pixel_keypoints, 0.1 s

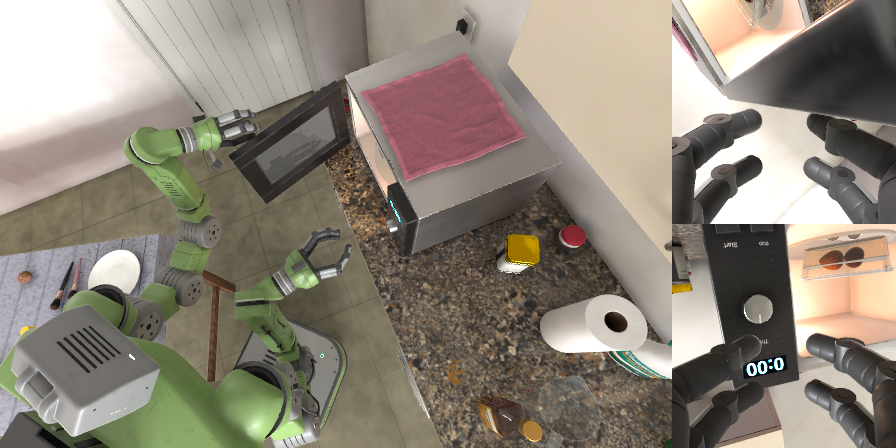R 12 48 825, 82 -54 20, -58 -76 31, 30, tips 18 -23 147, 18 23 147, -18 23 147, -18 -23 146. L -225 -258 880, 79 -35 50, -48 15 87, 29, tips 18 23 147, 18 -23 147, -18 -23 147, -18 23 147. Camera 956, -15 -37 -92

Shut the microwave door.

R463569500511541499497514502t500500500i500500500m500500500r500500500 L369367499412357496417348503t500500500i500500500m500500500r500500500
